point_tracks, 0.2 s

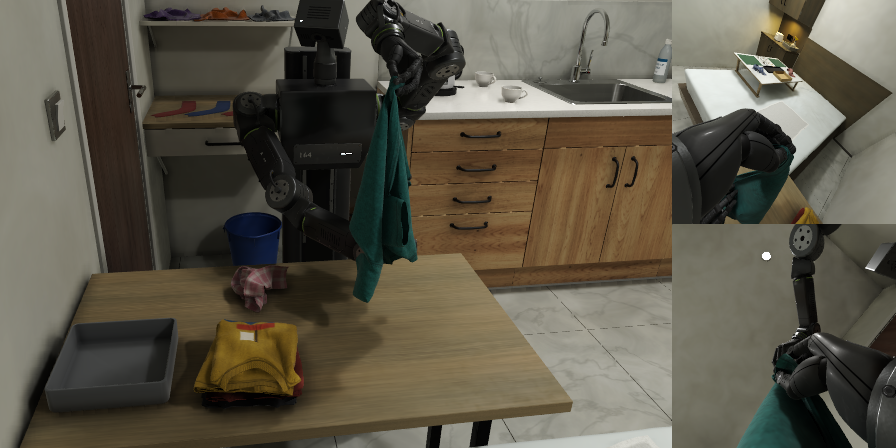R 138 -83 1198, 24 -30 -92, 1 -95 31, 0, tips 15 43 100, 20 51 105, 4 47 104, -10 44 103, -23 45 92. L 106 -258 1078, -39 75 -53, -92 -36 17, 0, tips 9 -46 100, 20 -44 104, 2 -52 107, -11 -42 103, -23 -44 92. Base. Camera 1489, 2 -91 -42
0: (384.8, 201.9, 1.309)
1: (403.6, 186.6, 1.195)
2: (403.4, 177.4, 1.201)
3: (0.015, 0.043, 0.100)
4: (0.020, 0.051, 0.105)
5: (0.004, 0.047, 0.104)
6: (-0.010, 0.044, 0.103)
7: (-0.023, 0.045, 0.092)
10: (414.4, 42.0, 1.142)
11: (388.0, 79.4, 1.080)
12: (398.3, 82.9, 1.076)
13: (0.009, -0.046, 0.100)
14: (0.020, -0.044, 0.104)
15: (0.002, -0.052, 0.107)
16: (-0.011, -0.042, 0.103)
17: (-0.023, -0.044, 0.092)
base: (0.000, 0.000, 0.000)

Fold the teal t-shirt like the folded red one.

0: (385.7, 197.7, 1.316)
1: (401.9, 184.2, 1.200)
2: (401.5, 174.9, 1.206)
3: (0.017, 0.059, 0.090)
4: (0.017, 0.032, 0.097)
5: (0.004, 0.041, 0.101)
6: (-0.010, 0.043, 0.102)
7: (-0.023, 0.046, 0.092)
10: (416.2, 40.7, 1.140)
11: (388.5, 79.3, 1.082)
12: (399.1, 82.5, 1.077)
13: (0.016, -0.063, 0.088)
14: (0.016, -0.031, 0.098)
15: (0.004, -0.039, 0.100)
16: (-0.010, -0.042, 0.102)
17: (-0.023, -0.043, 0.092)
